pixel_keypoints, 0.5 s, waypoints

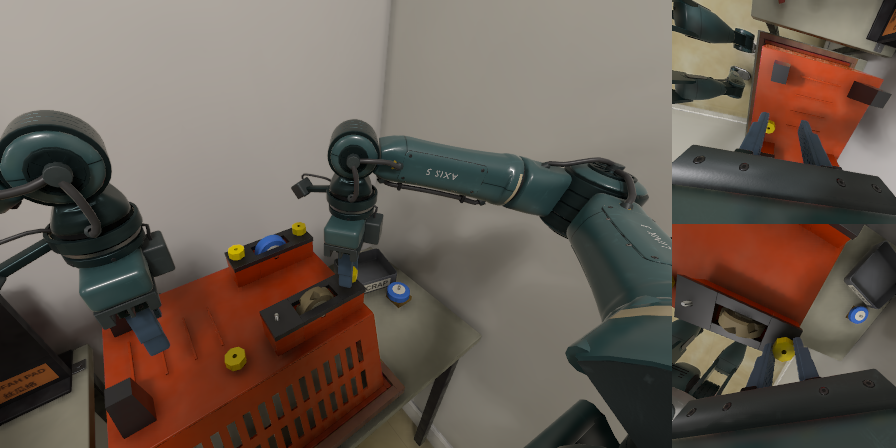R 21 79 489, -1 83 56, 29 -54 79, 27. L -215 120 348, 0 82 57, -58 -46 67, 42. Base. Camera 664, 0 -82 -57

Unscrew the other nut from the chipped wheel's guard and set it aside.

R515439444509554455515530450 L273532500 B500500500
